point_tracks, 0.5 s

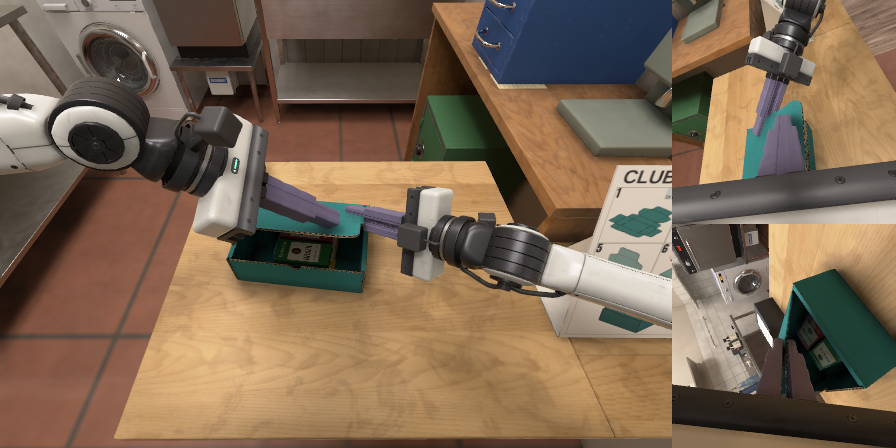R 33 -17 540, -69 -21 69, -2 96 27, 6. L -11 -8 422, 71 29 64, -2 92 -40, 0. Base. Head 0 52. Camera 546, 0 -62 -78
0: (412.3, 228.5, 0.457)
1: (353.9, 206.5, 0.537)
2: (353.4, 220.6, 0.544)
10: (249.7, 184.7, 0.345)
11: (326.7, 223.6, 0.418)
12: (327.1, 210.5, 0.426)
base: (0.000, 0.000, 0.000)
head: (0.001, 0.902)

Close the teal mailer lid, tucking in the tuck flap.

0: (412.4, 229.1, 0.458)
1: (354.0, 208.7, 0.538)
2: (353.6, 219.6, 0.543)
10: (256.5, 225.6, 0.382)
11: (326.2, 254.7, 0.455)
12: (326.6, 242.1, 0.463)
